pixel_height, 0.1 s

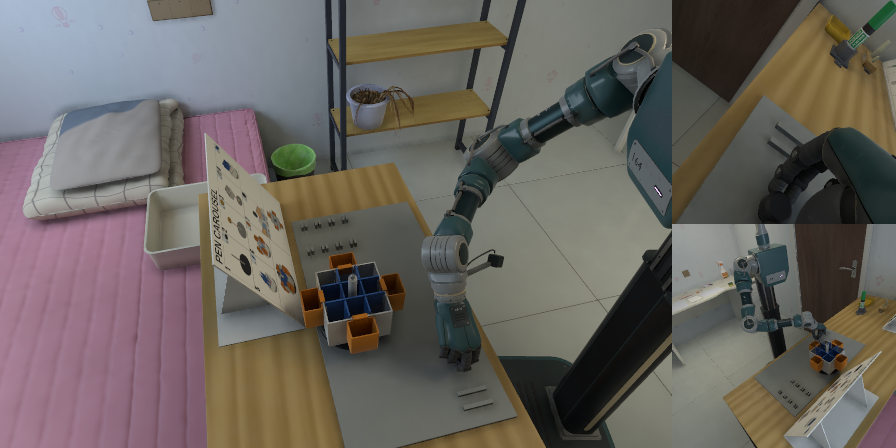R 231 852 473, 0 100 -1, 23 -1 -97, 21, tips 15 26 125, 24 63 126, 6 62 125, -10 40 65, -21 39 58. Base. Camera 884, -1 71 71, 100 2 0

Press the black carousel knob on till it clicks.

R457352036500500500484t503526491i498487495m500489495r500500497l501500498 B500500500
